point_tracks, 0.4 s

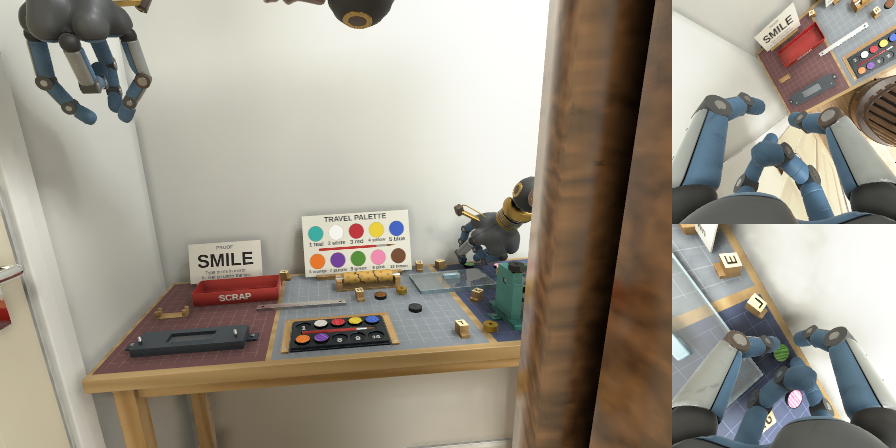R 380 97 1025, -20 57 79, 93 -14 34, 29, tips 0 -22 178, 32 0 179, 0 27 179, 26 0 113. L -360 -176 570, -5 80 59, 96 -12 24, 30, tips 0 22 179, 50 0 179, 0 -27 179, 26 0 114. Camera 402, -6 -97 -25
0: (492.3, 234.0, 0.930)
1: (462.1, 258.8, 1.017)
2: (476.1, 255.8, 1.033)
3: (0.000, -0.022, 0.178)
4: (0.032, 0.000, 0.179)
5: (0.000, 0.027, 0.179)
6: (0.026, 0.000, 0.113)
10: (78.4, 25.0, 0.498)
11: (124.1, 110.3, 0.576)
12: (89.0, 111.7, 0.564)
13: (0.000, 0.022, 0.179)
14: (0.050, 0.000, 0.179)
15: (0.000, -0.027, 0.179)
16: (0.026, 0.000, 0.114)

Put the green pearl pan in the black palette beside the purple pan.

0: (492.0, 236.6, 0.931)
1: (461.8, 261.2, 1.018)
2: (475.9, 258.1, 1.035)
5: (0.000, 0.028, 0.178)
6: (0.026, 0.000, 0.114)
10: (78.3, 25.0, 0.498)
11: (123.9, 110.2, 0.576)
12: (89.2, 111.6, 0.564)
14: (0.049, 0.000, 0.179)
